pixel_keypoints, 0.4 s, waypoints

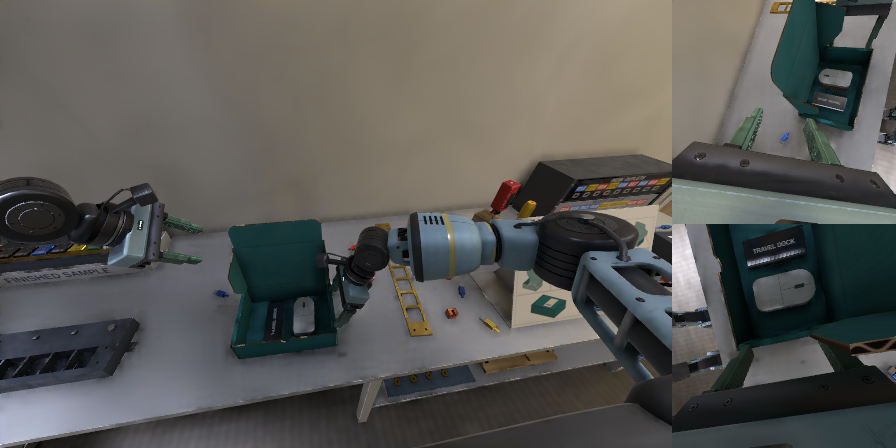R 1 206 573, -36 75 56, -13 -63 76, 90. L -292 42 462, 43 29 85, 22 88 -42, 58. Base. Camera 1388, 0 -77 -64

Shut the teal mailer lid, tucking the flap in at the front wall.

R518580513504656507498594516 L296482360369525445364468404 B500500500
